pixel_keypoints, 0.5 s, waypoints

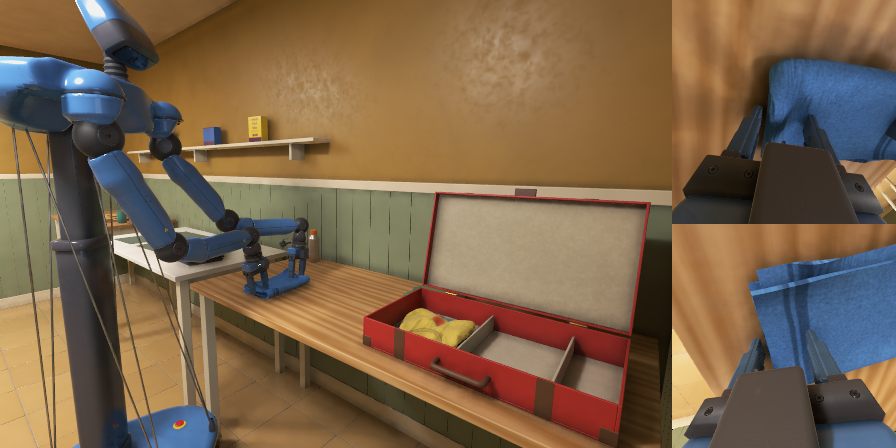R -310 259 1425, 10 95 29, 59 -29 75, 56. L -179 229 1596, -8 100 0, -60 -5 -80, 56. Base. Camera 1308, 0 -99 -16

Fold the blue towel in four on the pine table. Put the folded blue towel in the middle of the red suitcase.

R418555501 L462537500454577500465575500
